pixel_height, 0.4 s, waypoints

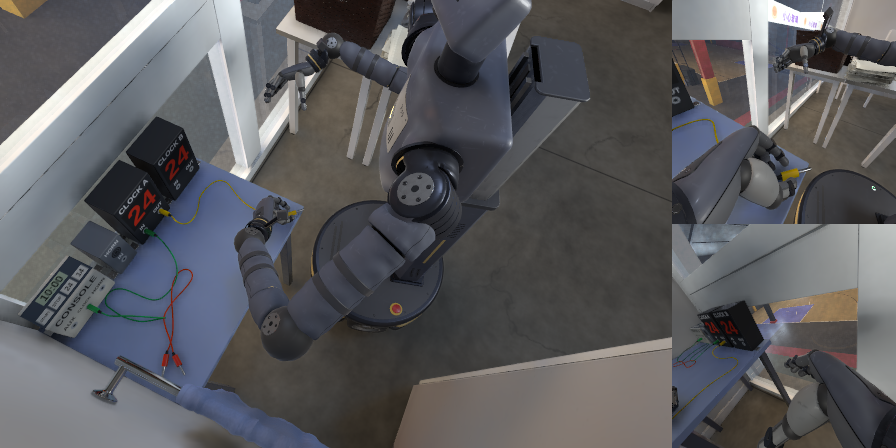R -70 961 846, -17 58 -80, -98 0 20, 96, tips 15 -12 123, 21 106 124, 4 106 125, -13 107 122, -28 104 102. L -45 1027 499, 59 76 27, 41 0 -91, 8, tips 15 -30 124, 15 -63 125, 6 -43 74, -10 -41 66, -21 -39 59. Base. Camera 1052, 8 91 41, 100 -9 0

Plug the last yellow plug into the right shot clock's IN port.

R285102091500500500500t500500500 L288213012499501500503t500502500i500498500m500500501r500500500l500499499 B500500500
